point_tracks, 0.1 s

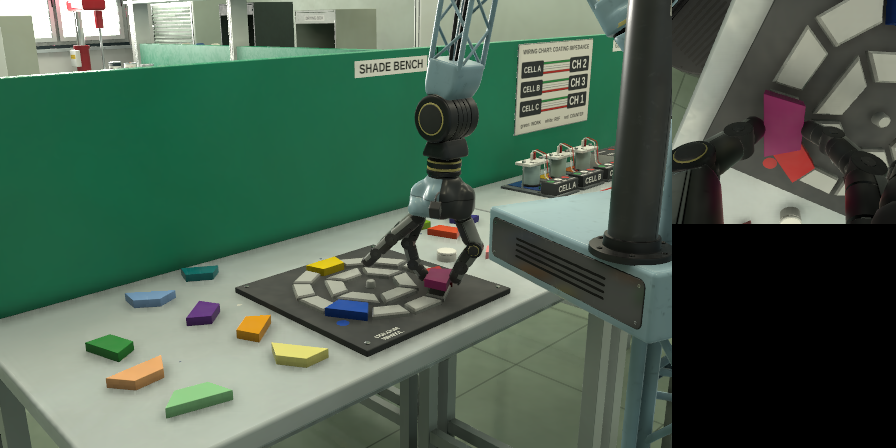R 187 83 1272, 0 96 29, -95 -10 31, 37, tips 0 -32 177, 30 125 157, 0 28 179, -30 125 157. Base. Camera 496, -3 -96 -29
0: (441.0, 204.8, 1.237)
1: (453.5, 270.3, 1.264)
2: (422.3, 266.5, 1.281)
3: (0.000, -0.032, 0.177)
4: (0.030, 0.125, 0.157)
5: (0.000, 0.028, 0.179)
6: (-0.030, 0.125, 0.157)
base: (0.000, 0.000, 0.000)

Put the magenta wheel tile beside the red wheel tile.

0: (439.7, 208.0, 1.240)
1: (449.0, 272.7, 1.268)
2: (425.8, 270.1, 1.282)
3: (0.000, -0.026, 0.176)
4: (0.030, 0.126, 0.157)
5: (0.000, 0.017, 0.176)
6: (-0.030, 0.126, 0.157)
